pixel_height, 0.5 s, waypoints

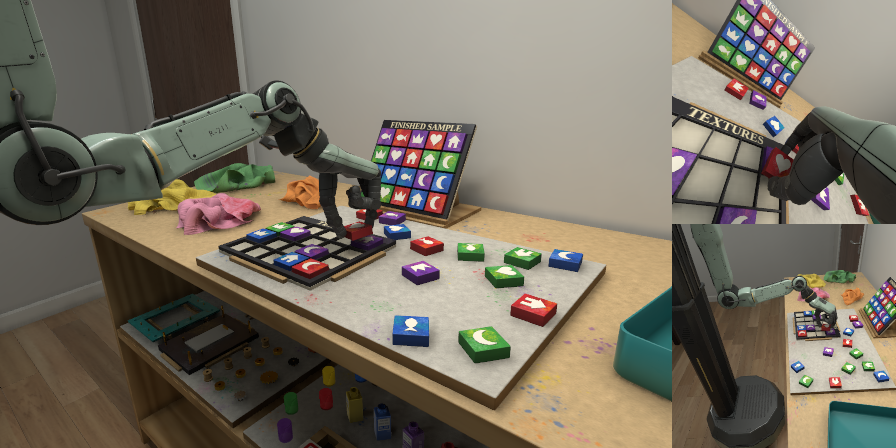R 23 271 780, 11 99 -4, 88 -8 47, 25, tips 20 25 149, 20 85 150, 8 53 80, -13 50 71. Base. Camera 348, -2 33 94, 100 5 0

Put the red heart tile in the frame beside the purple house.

R346218073502463498485t500505499i501494499m500499501r500500500 B500500500
